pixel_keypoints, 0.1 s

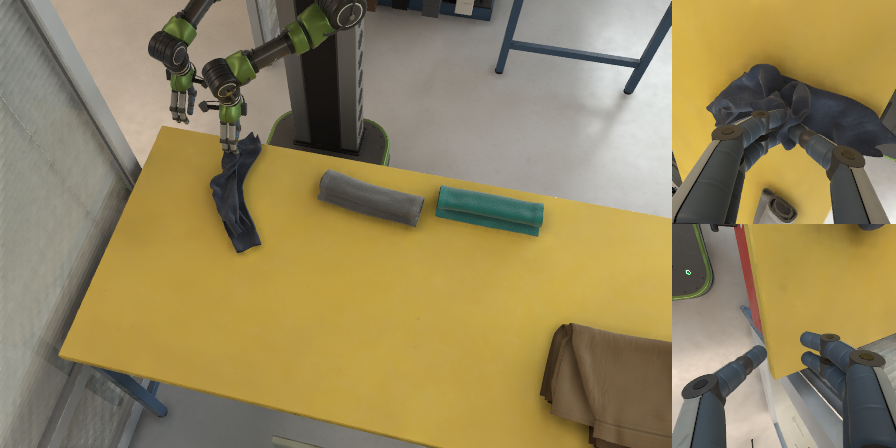R -428 -313 1839, -6 78 62, -23 59 -77, 34, tips 0 -26 145, 12 25 146, -12 25 147. L -282 -209 1753, -6 83 56, 17 -55 82, 0, tips 0 10 145, 12 -5 147, -12 -5 147. Base. Camera 2328, -3 -47 -88

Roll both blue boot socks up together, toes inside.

R347278500353330498347341502t500501500i500499500m500500500 L395324501398382501395387501t500483492i500513494m500513494 B500500500
